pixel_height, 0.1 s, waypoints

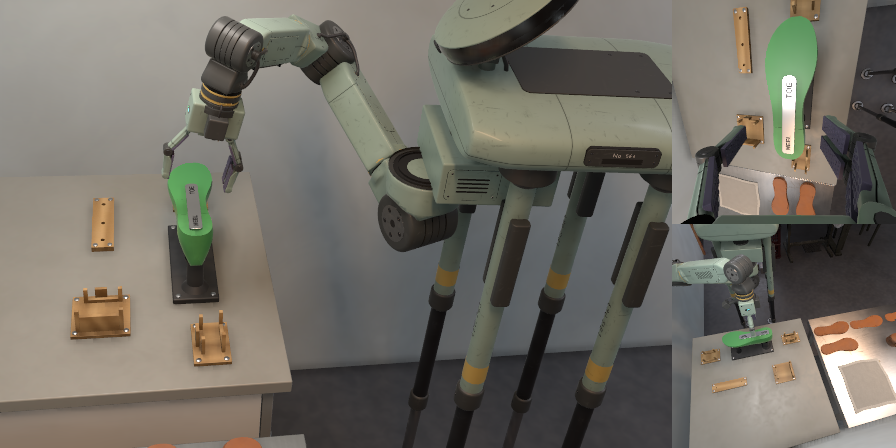R -153 857 1305, -22 98 -3, 96 22 18, 91. Base. Camera 1072, 5 58 81, 100 -9 0

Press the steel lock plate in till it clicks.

R210165234498500513529 B500500500
